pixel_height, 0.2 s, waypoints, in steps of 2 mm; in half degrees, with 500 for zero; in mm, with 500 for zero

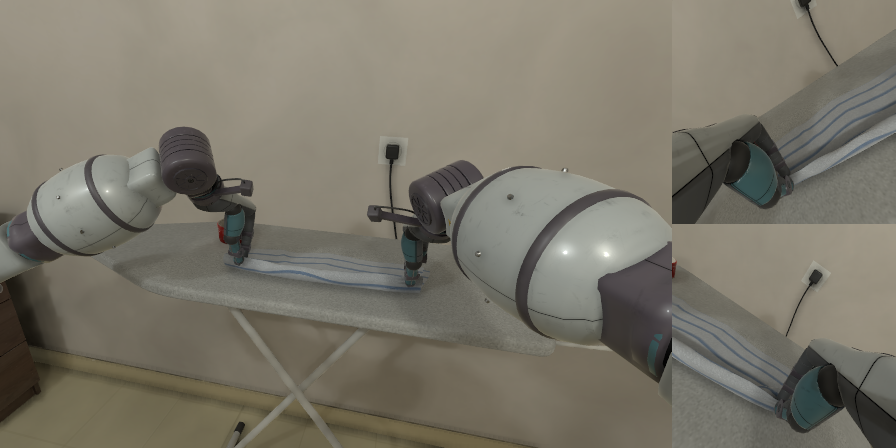R 161 345 609, 1 99 12, 18 -12 98, 0, tips 23 49 152, 25 68 153, 9 56 79. L -193 344 674, 0 100 0, -17 0 -99, 0, tips 23 -49 152, 25 -68 154, 9 -56 78. Camera 1267, 1 37 93, 100 -4 0

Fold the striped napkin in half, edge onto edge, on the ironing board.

R410286456491500502500t501517493i504483493m500500500 L233265456499500501500t501481493i503519492m500501500
